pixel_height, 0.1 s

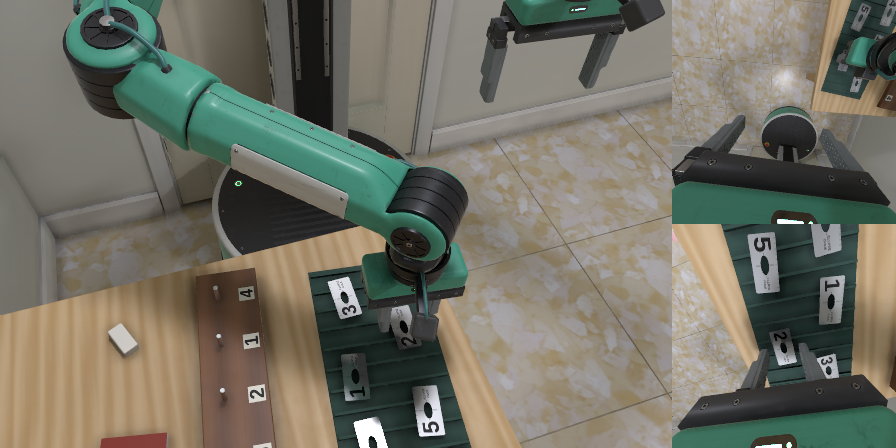R 88 677 386, 0 100 1, -99 0 -17, 44. L 229 442 554, 0 100 0, -98 0 -21, 110. Camera 709, 0 78 62, 100 0 0

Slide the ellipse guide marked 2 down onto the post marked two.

R403320023 L538081267500500500500
